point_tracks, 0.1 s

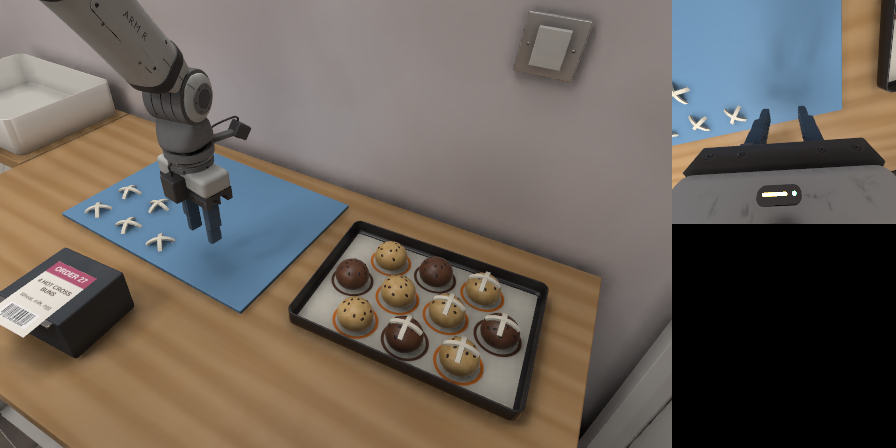R -211 6 735, -3 78 62, 76 42 -49, 40. Base. Camera 558, 4 -78 -63
0: (190.7, 162.0, 0.660)
1: (191.8, 219.0, 0.749)
2: (215.2, 234.9, 0.720)
base: (0.000, 0.000, 0.000)

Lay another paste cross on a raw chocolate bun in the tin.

0: (162.1, 156.2, 0.681)
1: (164.6, 213.2, 0.768)
2: (189.0, 227.0, 0.742)
